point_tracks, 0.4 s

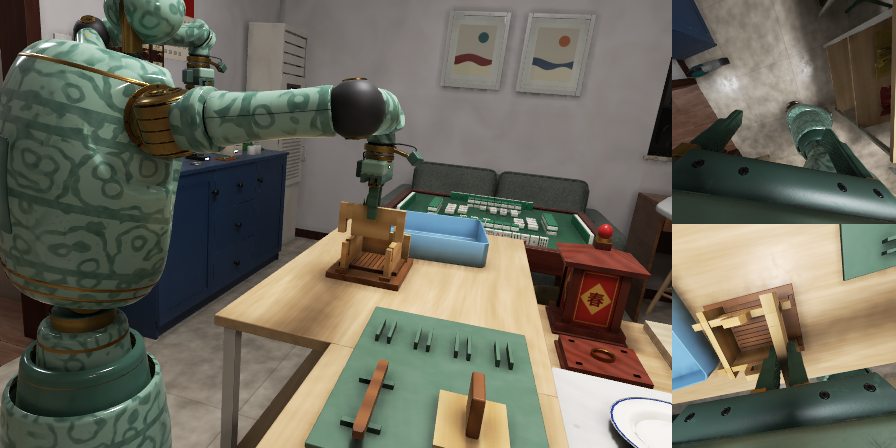R 83 -25 1065, -9 97 24, -32 20 -93, 11. L -413 -341 1433, -9 96 25, 64 24 -73, 110. Base. Camera 392, 9 -96 -25
0: (378.1, 158.4, 1.036)
1: (373.7, 210.8, 1.080)
2: (370.3, 213.3, 1.051)
10: (198.0, 67.6, 1.403)
11: (207.0, 111.0, 1.385)
12: (188.4, 107.9, 1.480)
base: (0.000, 0.000, 0.000)

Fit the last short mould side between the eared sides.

0: (377.6, 161.5, 1.039)
1: (372.6, 214.0, 1.078)
2: (370.4, 215.8, 1.059)
10: (198.0, 67.6, 1.402)
11: (207.0, 111.0, 1.385)
12: (188.4, 107.9, 1.479)
